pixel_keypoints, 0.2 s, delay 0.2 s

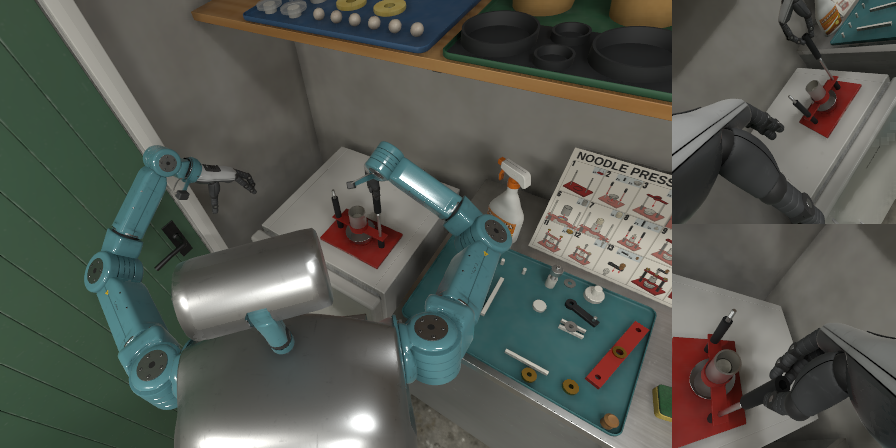R 111 -92 1076, 15 64 75, -13 -74 66, 14, tips 15 30 124, 24 59 125, 6 60 125. L -283 -68 1058, 16 64 76, -83 50 -25, 96, tips 15 12 123, 21 -106 124, 4 -106 125. Base. Camera 986, -15 -64 -76

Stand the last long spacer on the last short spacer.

R536415523539464525538457516t500508498i499494498m500496498 L381414500 B500500500
